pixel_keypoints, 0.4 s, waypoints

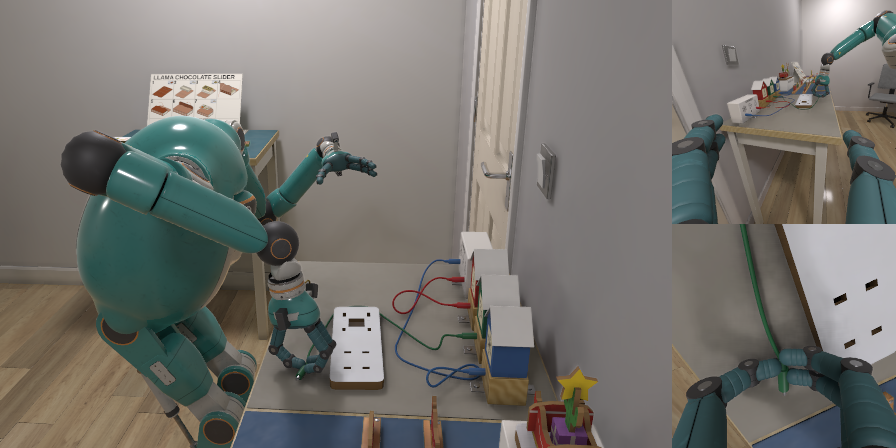R -49 251 1049, 20 94 29, 91 -6 -41, 1, tips 0 -11 130, 12 4 129, -12 9 130. L 28 -132 1635, 22 42 -88, -97 21 -14, 126, tips 0 75 145, 12 -74 147, -12 -74 147. Base. Camera 623, -2 -93 -37

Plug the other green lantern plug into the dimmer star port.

R476570526483664521489666519t500514490i500492495m500487493 L500404500 B500500500
